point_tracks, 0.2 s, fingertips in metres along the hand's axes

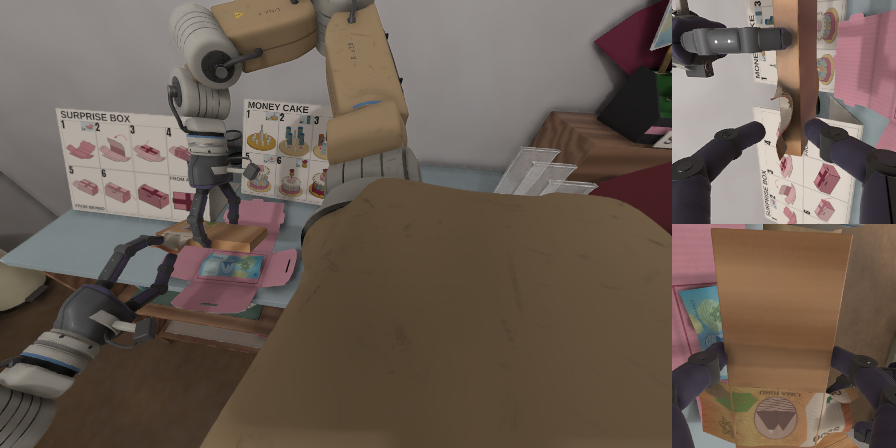R -229 15 441, -7 93 37, -14 36 -92, 70, tips 0 -47 146, 0 39 146. L -303 48 391, 16 -65 74, -2 75 66, 28, tips 0 23 146, 0 -22 146. Base. Head -80 46. Camera 1345, 0 -69 -73
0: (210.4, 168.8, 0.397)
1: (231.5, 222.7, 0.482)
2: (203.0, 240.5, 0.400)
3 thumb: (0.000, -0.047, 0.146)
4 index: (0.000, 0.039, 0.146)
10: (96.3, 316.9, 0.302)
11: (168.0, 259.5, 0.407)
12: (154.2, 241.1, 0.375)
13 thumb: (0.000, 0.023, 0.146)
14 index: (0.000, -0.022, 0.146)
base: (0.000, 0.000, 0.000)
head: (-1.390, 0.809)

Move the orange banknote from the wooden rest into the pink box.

0: (210.3, 168.6, 0.396)
1: (229.4, 223.8, 0.475)
2: (205.7, 238.6, 0.406)
3 thumb: (0.000, -0.020, 0.142)
4 index: (0.000, 0.001, 0.135)
10: (102.7, 310.9, 0.308)
11: (171.6, 256.0, 0.413)
12: (158.2, 237.3, 0.381)
13 thumb: (0.000, 0.024, 0.146)
14 index: (0.000, -0.021, 0.146)
head: (-1.389, 0.810)
